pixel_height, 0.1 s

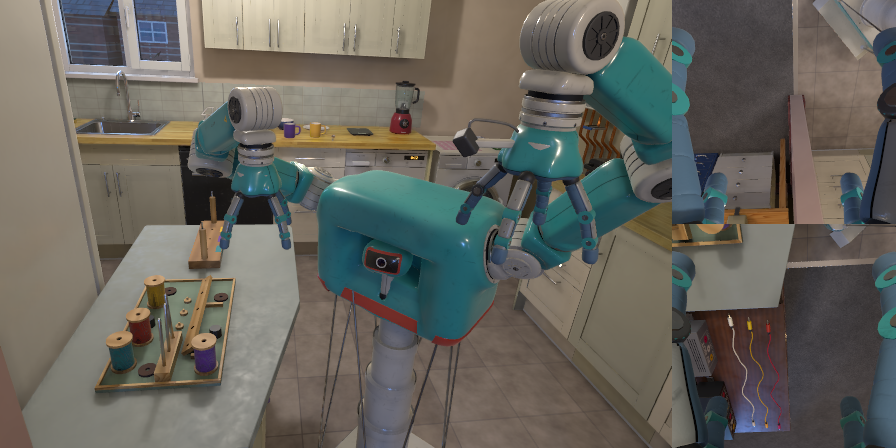R -124 322 703, 0 100 0, 77 0 -64, 126, tips 0 -73 123, 72 0 123, 0 72 123, -72 0 123. L 229 198 458, 0 100 0, -77 0 63, 126, tips 0 73 123, 73 0 123, 0 -73 123, -73 0 123. Base. Camera 703, 2 39 92, 100 -5 0

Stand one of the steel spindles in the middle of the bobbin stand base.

R257229381m500500500 L521233504 B497505440
